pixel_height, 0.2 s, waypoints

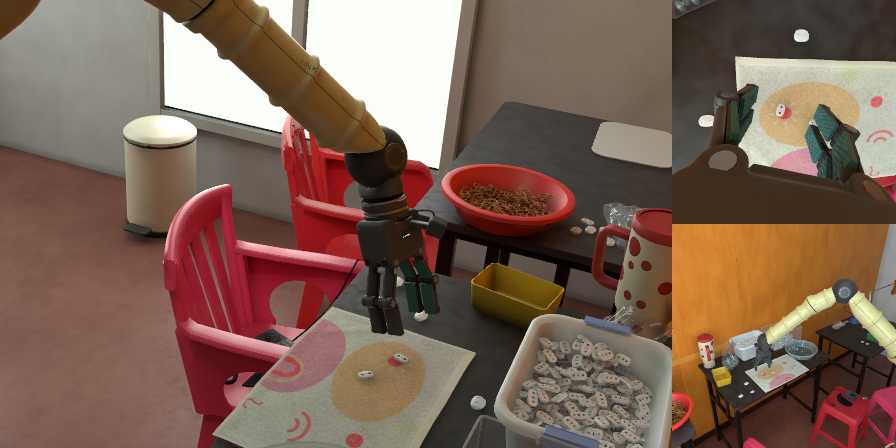R 150 684 1071, 26 93 -25, -67 -1 -74, 73. Camera 764, 3 45 89, 100 -7 0

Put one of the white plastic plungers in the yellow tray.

R405317072501500500500
